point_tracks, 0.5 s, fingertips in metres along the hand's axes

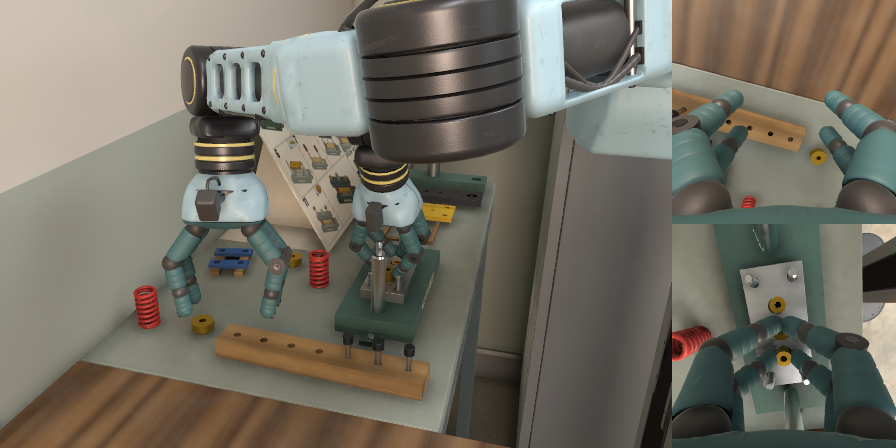R 77 48 867, 13 77 63, 91 16 -39, 0, tips 19 -8 129, 19 5 127, -19 13 131, -19 -13 131. L -110 77 668, 0 98 20, -100 -1 5, 69, tips 19 42 131, 19 -42 131, -19 -43 131, -19 43 131. Base. Camera 1273, -1 -92 -40
0: (384.8, 186.8, 0.792)
1: (384.9, 256.9, 0.871)
2: (398.9, 259.7, 0.864)
3 thumb: (0.019, -0.008, 0.129)
4 index: (0.019, 0.005, 0.127)
5 middle: (-0.019, 0.013, 0.131)
6 ring: (-0.019, -0.013, 0.131)
10: (225.0, 182.9, 0.643)
11: (186.7, 296.6, 0.670)
12: (271.1, 298.1, 0.666)
13 thumb: (0.019, 0.042, 0.131)
14 index: (0.019, -0.042, 0.131)
15 middle: (-0.019, -0.043, 0.131)
16 ring: (-0.019, 0.043, 0.131)
base: (0.000, 0.000, 0.000)

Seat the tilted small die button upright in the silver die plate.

0: (389.2, 184.6, 0.802)
1: (381.7, 259.0, 0.873)
2: (396.4, 260.0, 0.870)
3 thumb: (0.019, -0.007, 0.127)
4 index: (0.019, 0.003, 0.126)
5 middle: (-0.019, 0.001, 0.125)
6 ring: (-0.019, -0.002, 0.126)
10: (225.0, 183.0, 0.643)
11: (186.4, 296.7, 0.670)
12: (271.4, 298.2, 0.666)
14 index: (0.019, -0.043, 0.131)
